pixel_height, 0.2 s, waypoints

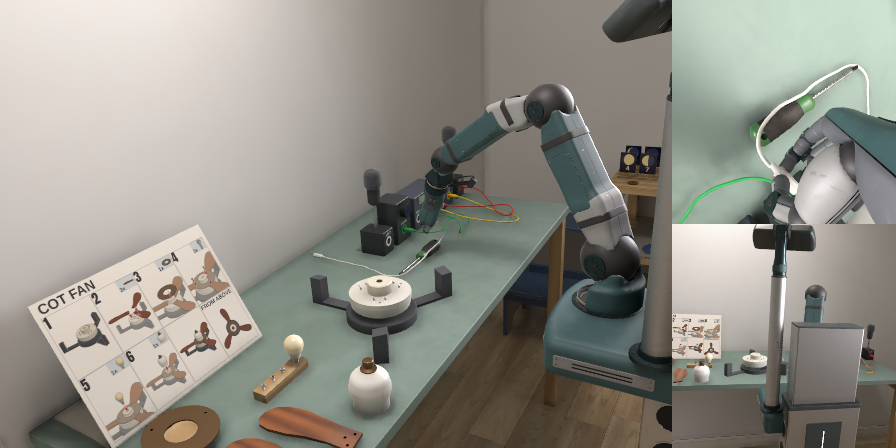R 216 659 1634, 8 60 80, -51 71 -48, 0, tips 18 37 106, 19 56 108, 6 45 63. Base. Camera 746, -4 37 93, 100 10 0

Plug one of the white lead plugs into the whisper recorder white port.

R436217076501492492500t502513493i503487491m500501500 B500500500
